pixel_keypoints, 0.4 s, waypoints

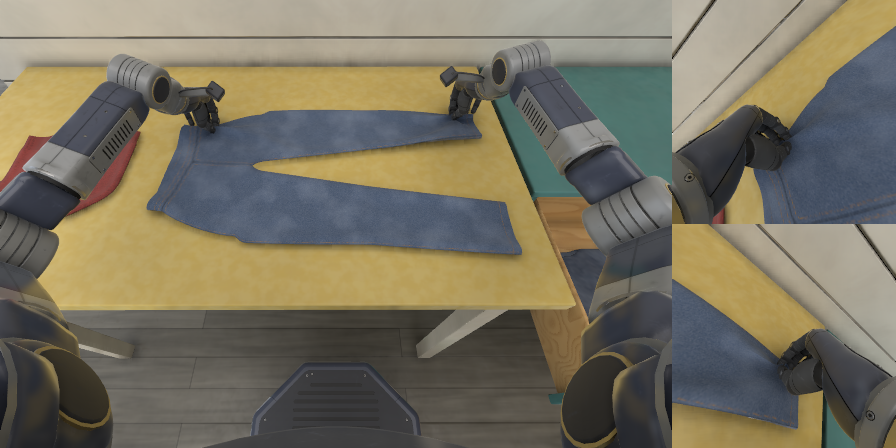R 290 -261 749, 0 49 87, 0 -87 49, 0, tips 16 48 119, 19 60 125, 4 55 123, -12 54 122, -28 56 109. L -294 -223 724, 0 49 87, 0 87 -49, 0, tips 17 -48 120, 23 -60 125, 4 -55 123, -12 -54 122, -28 -56 109. Base. Head 0 58. Camera 1312, 0 -53 -85

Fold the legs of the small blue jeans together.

R636276507618347505616338506t505526483i501476490m501493497r500499500l500499500 L355293505375364504377355504t503471482i497525489m501509496r500503500l501502500 B500500500 E499500
